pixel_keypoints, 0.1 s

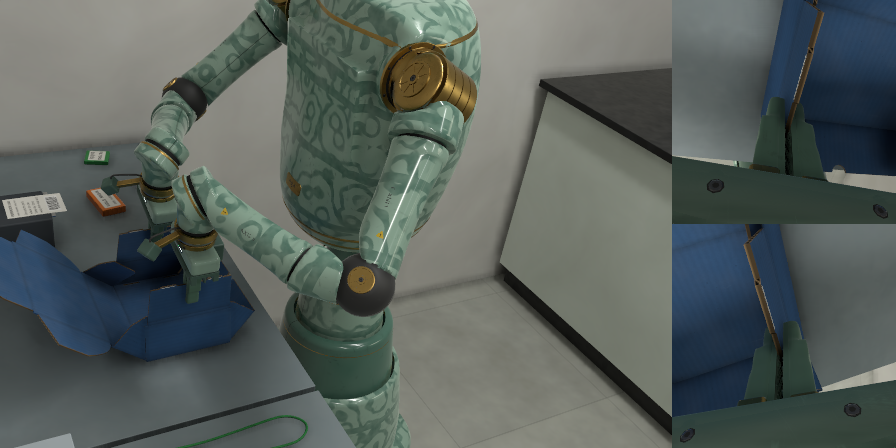R -342 27 1452, -21 71 67, -42 -69 59, 2. L -247 118 1305, -18 78 60, -45 -61 65, 2. Base. Camera 945, 12 -84 -52

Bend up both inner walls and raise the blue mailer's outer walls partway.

R326466491322534498320525495 L369555475359617483362629487 B500500500
